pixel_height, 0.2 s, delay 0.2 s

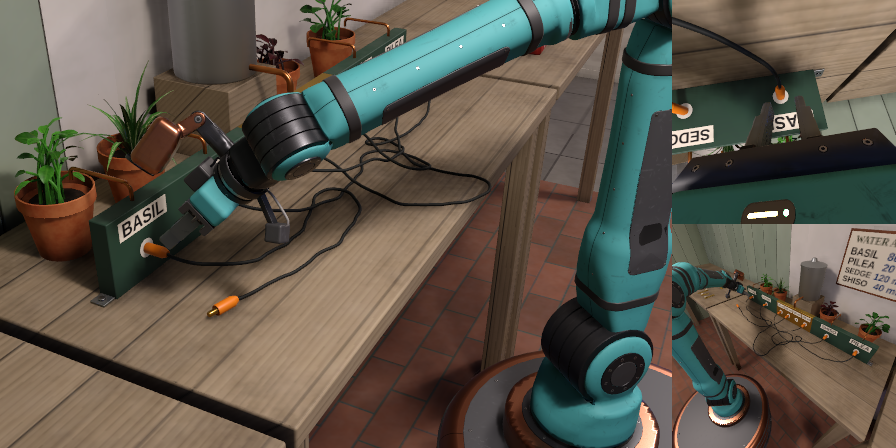R -203 540 926, -67 71 22, -31 0 -95, 30. Camera 627, 1 49 87, 100 -1 0

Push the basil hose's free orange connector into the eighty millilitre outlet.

R196237085499450498500
